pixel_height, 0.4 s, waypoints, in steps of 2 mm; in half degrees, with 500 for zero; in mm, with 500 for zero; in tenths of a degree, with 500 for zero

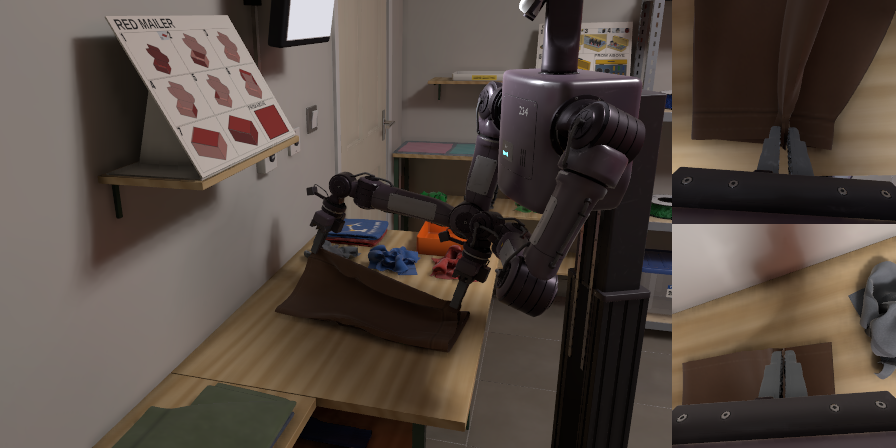R -72 630 1671, -39 92 5, 46 15 87, 3. L 280 670 1379, -32 95 -1, 46 17 87, 8. Base. Camera 1512, -1 32 95, 100 2 0

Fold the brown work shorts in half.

R318258420490494496502 L456307411491494498497 B500500500
